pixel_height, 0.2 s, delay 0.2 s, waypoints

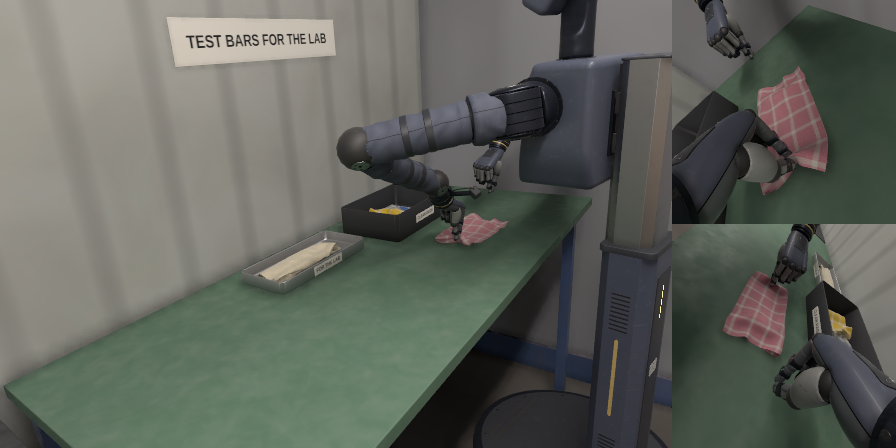R 485 444 1594, 0 100 0, -82 0 -58, 0, tips 15 40 124, 18 51 126, 7 44 69, -10 41 61, -22 40 55. L 313 504 1344, 5 100 8, -54 9 -84, 0, tips 15 -39 125, 16 -53 126, 7 -45 63, -10 -43 56, -22 -42 51. Base. Camera 530, -3 31 95, 100 9 0

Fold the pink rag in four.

R488189083500501500501t500503499i501497499m500500501r500500501l500499501 L455234026500500500500t501486495i502514495m500500500r500500500l500500500 B500500499
